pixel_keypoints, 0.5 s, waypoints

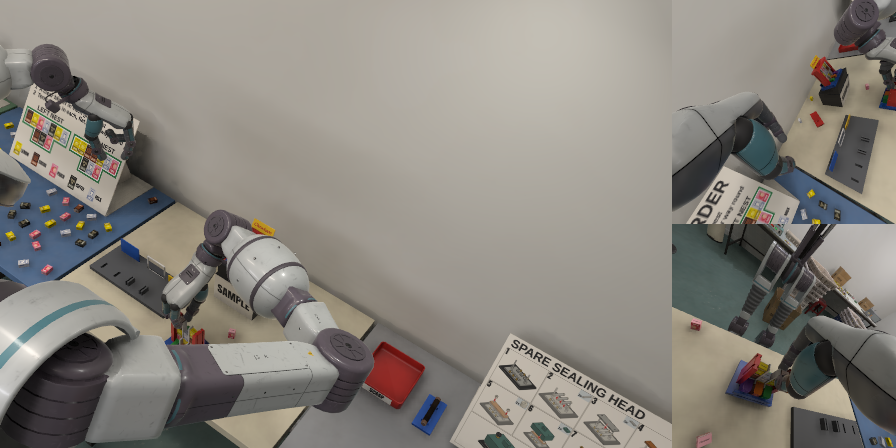R -364 225 1443, -25 70 67, -69 35 -63, 1, tips 21 41 153, 25 69 155, 9 55 81. L -550 -175 1512, -17 74 65, -94 8 -33, 16, tips 22 -32 153, 23 -84 155, 9 -54 93. Base. Camera 1274, 17 -74 -66

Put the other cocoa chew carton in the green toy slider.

R351595502348641501343645504t500501500i500498499m500500500 L275331500t500500500i500500500m500500500 B500500500
